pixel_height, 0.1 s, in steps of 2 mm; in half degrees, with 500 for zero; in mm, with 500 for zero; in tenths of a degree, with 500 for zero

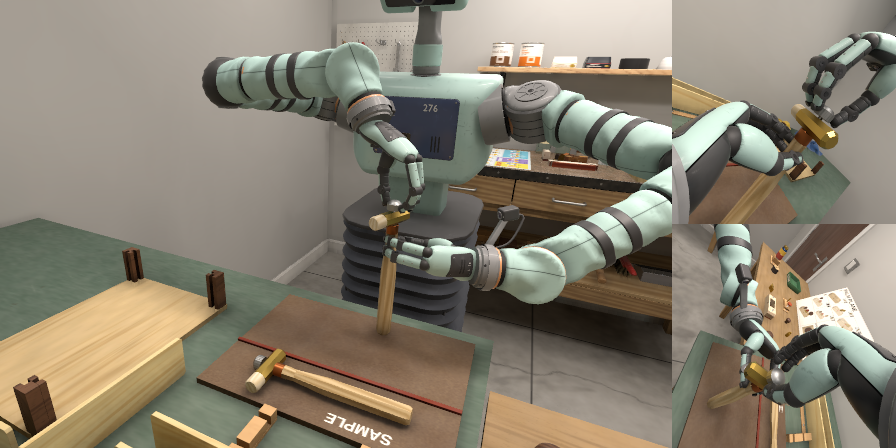R 92 167 551, 0 100 -2, 60 -2 -80, 26, tips 12 20 104, 20 59 105, 5 59 105. L 94 230 547, -76 0 65, 64 12 76, 10, tips 15 -29 105, 19 -53 105, 5 -50 105. Base. Camera 1260, 1 35 94, 100 -3 0

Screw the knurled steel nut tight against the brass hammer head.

R395201546501447498501t501499500i500500500m500501500 L394242515500500500490t501476490i499512496m500512494 B500500500
